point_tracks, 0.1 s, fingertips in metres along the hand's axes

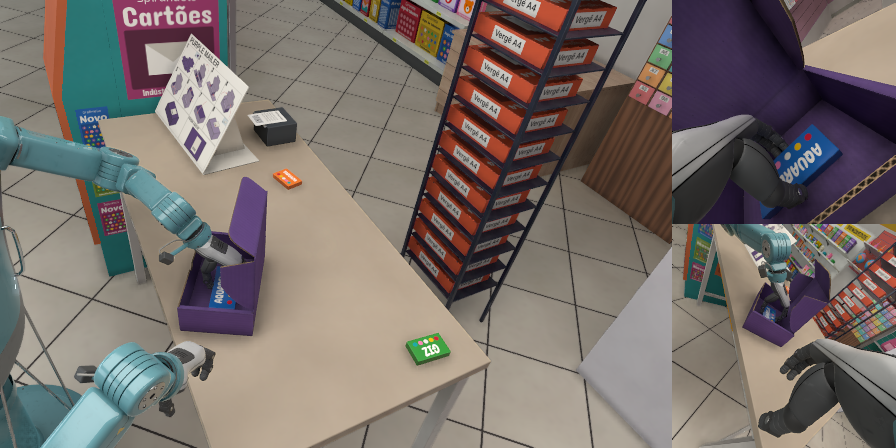R -252 276 816, -13 76 64, 38 -56 74, 62, tips 15 8 124, 21 85 125, 4 85 125. L -258 143 1144, -12 76 64, -99 -9 -9, 53, tips 16 -13 124, 21 -81 125, 4 -81 125. Base. Camera 897, 13 -76 -64
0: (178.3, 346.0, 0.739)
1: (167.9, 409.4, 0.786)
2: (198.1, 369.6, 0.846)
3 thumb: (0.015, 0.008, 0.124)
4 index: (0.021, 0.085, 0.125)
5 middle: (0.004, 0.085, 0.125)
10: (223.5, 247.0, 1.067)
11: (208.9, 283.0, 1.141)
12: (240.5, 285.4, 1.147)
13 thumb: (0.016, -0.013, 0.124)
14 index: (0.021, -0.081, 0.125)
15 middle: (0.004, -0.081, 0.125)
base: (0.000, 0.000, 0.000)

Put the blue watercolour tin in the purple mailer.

0: (189.2, 347.3, 0.746)
1: (180.8, 411.4, 0.792)
2: (208.6, 370.1, 0.854)
3 thumb: (0.015, 0.007, 0.124)
4 index: (0.021, 0.087, 0.125)
5 middle: (0.004, 0.086, 0.125)
10: (223.4, 247.4, 1.067)
11: (212.2, 283.6, 1.142)
12: (237.3, 285.4, 1.147)
13 thumb: (0.016, -0.025, 0.123)
14 index: (0.021, -0.074, 0.124)
15 middle: (0.004, -0.076, 0.124)
